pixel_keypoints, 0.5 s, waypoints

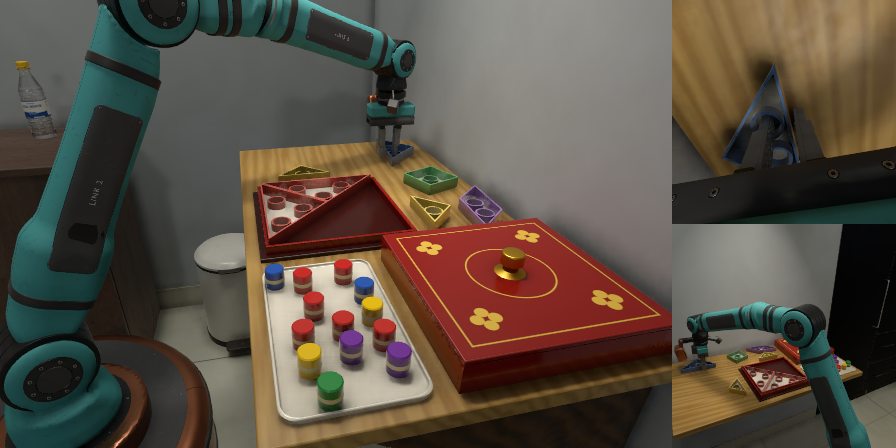R 134 -186 1095, 0 89 46, -99 7 -14, 23. Camera 366, 0 -89 -46

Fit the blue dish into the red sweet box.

R553321501557391500545391502
